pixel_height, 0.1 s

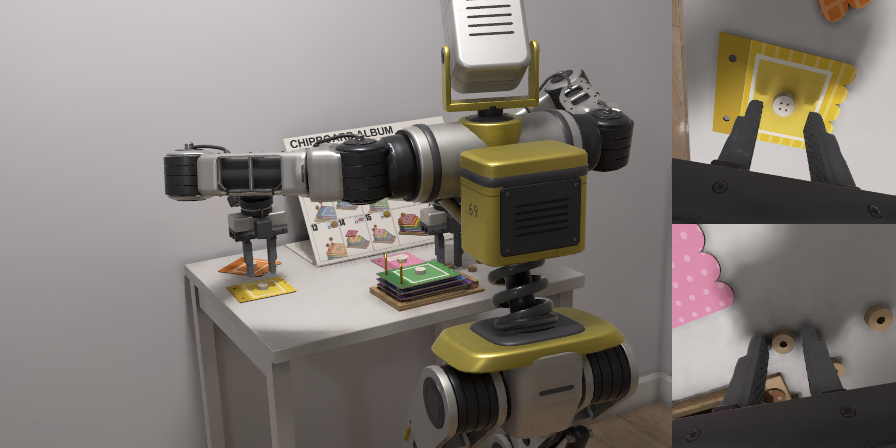R 207 638 1813, 0 100 0, 95 0 31, 29. L -187 607 1745, 0 100 0, 92 0 40, 36. Base. Camera 653, -2 29 96, 100 5 0

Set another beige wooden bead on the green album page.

R448261015500500500480 L260268046 B500500500
